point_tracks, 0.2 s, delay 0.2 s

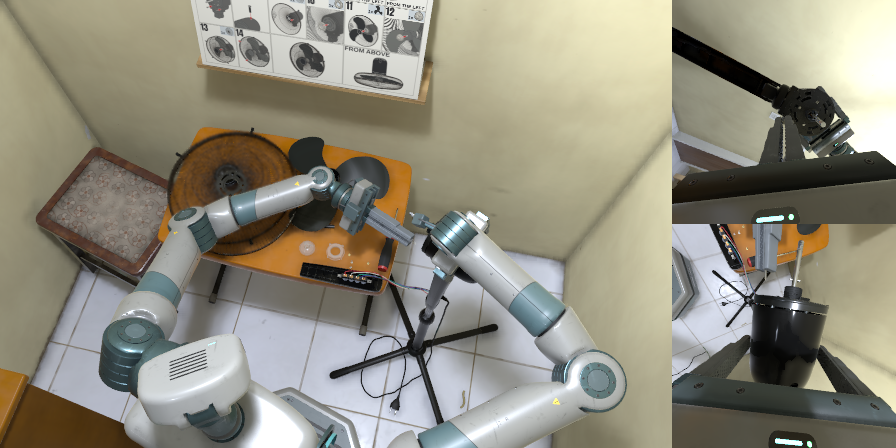R 291 65 1377, 28 18 94, 60 -80 -3, 123. L 168 34 1453, 79 53 -32, 32 -79 -52, 5. Base. Camera 2259, -3 -44 -90
0: (459.9, 244.2, 1.264)
1: (445.2, 277.3, 1.379)
2: (483.6, 226.5, 1.375)
10: (365.1, 210.9, 1.491)
11: (408.0, 233.0, 1.447)
12: (403.9, 241.4, 1.460)
base: (0.000, 0.000, 0.000)

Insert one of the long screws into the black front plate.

0: (459.7, 243.7, 1.264)
1: (448.5, 272.2, 1.378)
2: (479.7, 230.9, 1.376)
10: (366.9, 210.7, 1.492)
11: (409.2, 233.5, 1.446)
12: (405.1, 241.7, 1.460)
